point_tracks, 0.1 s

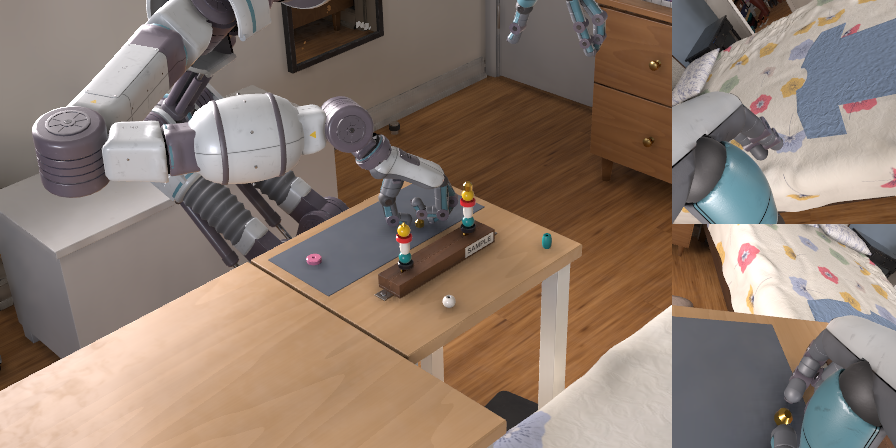R 150 1 1988, 9 85 52, 100 -9 -3, 13, tips 24 35 133, 26 82 135, 9 54 92. L 384 -326 1987, 7 85 52, -87 -20 44, 119, tips 22 14 152, 30 -130 154, 6 -130 154. Camera 1058, -7 -85 -52
0: (415.7, 164.4, 1.925)
1: (410.0, 224.4, 1.989)
2: (428.5, 222.8, 1.988)
3: (0.024, 0.035, 0.133)
4: (0.026, 0.082, 0.135)
5: (0.009, 0.054, 0.092)
10: (553.6, -26.1, 1.924)
11: (514.5, 34.3, 2.018)
12: (589.7, 44.3, 1.956)
13: (0.022, 0.014, 0.152)
14: (0.030, -0.130, 0.154)
15: (0.006, -0.130, 0.154)

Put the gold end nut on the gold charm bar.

0: (415.8, 168.5, 1.930)
1: (410.2, 228.2, 1.993)
2: (428.6, 226.6, 1.992)
3: (0.024, 0.034, 0.133)
4: (0.025, 0.082, 0.135)
10: (553.5, -26.3, 1.924)
11: (514.5, 34.1, 2.018)
12: (589.6, 44.1, 1.956)
